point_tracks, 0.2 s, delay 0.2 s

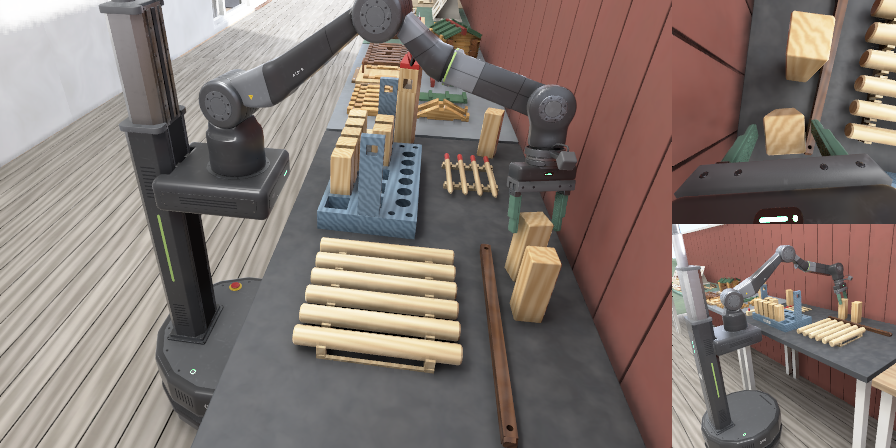R 386 2 922, 1 95 32, -99 4 -9, 76. Base. Camera 1454, 1 -83 -56
0: (542.1, 163.1, 0.883)
1: (557.5, 223.0, 0.927)
2: (510.1, 225.1, 0.918)
base: (0.000, 0.000, 0.000)

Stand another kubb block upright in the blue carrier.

0: (542.3, 163.7, 0.883)
1: (547.8, 224.1, 0.925)
2: (519.9, 225.2, 0.920)
